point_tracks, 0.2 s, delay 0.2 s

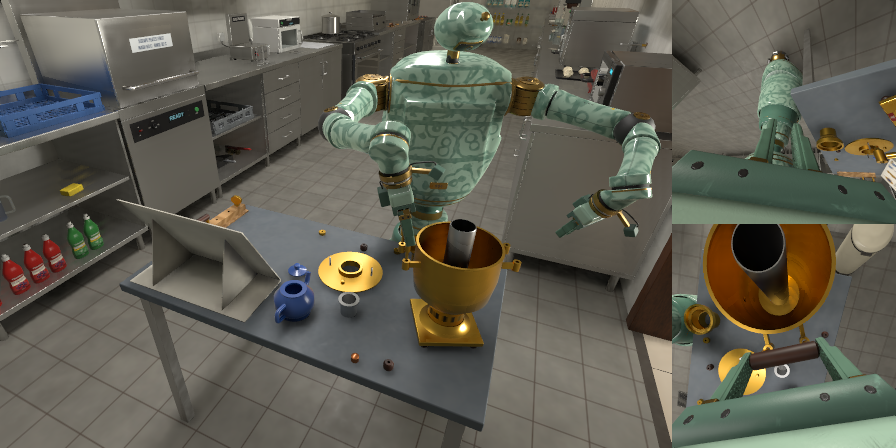R 161 11 899, 25 83 50, -1 52 -85, 85. L 627 20 1086, -24 50 83, -88 25 -41, 21. Base. Camera 788, 0 -85 -52
0: (396.5, 181.5, 0.839)
1: (402.7, 216.1, 0.944)
2: (409.3, 240.9, 0.855)
10: (598.7, 206.7, 0.986)
11: (559.1, 232.1, 1.077)
12: (568.7, 228.2, 1.094)
base: (0.000, 0.000, 0.000)

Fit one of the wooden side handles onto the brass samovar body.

0: (396.6, 184.3, 0.842)
1: (403.1, 219.7, 0.943)
2: (408.9, 242.2, 0.862)
10: (598.6, 206.7, 0.986)
11: (559.1, 232.1, 1.078)
12: (568.6, 228.2, 1.094)
